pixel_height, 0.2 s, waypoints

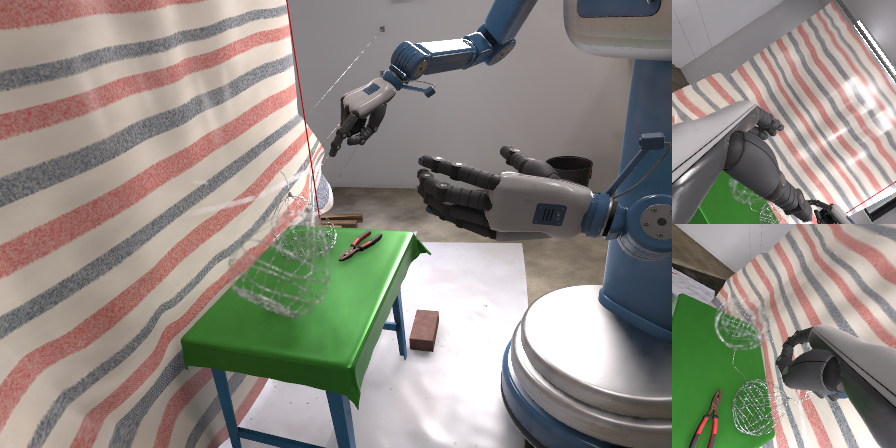R 9 392 1315, -34 93 14, -81 -21 -55, 0, tips 47 110 134, 41 156 172, 7 57 91, -14 54 83, -31 53 77. L 189 269 753, -39 -15 91, 91 9 41, 136, tips 21 15 175, 30 -148 177, 6 -149 178, -18 -150 173, -40 -147 146. Camera 741, -5 43 90, 99 12 0

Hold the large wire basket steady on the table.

R355150343479514502500t500500500i500501500m500500500r500500500l500500500 L469159472500500500500
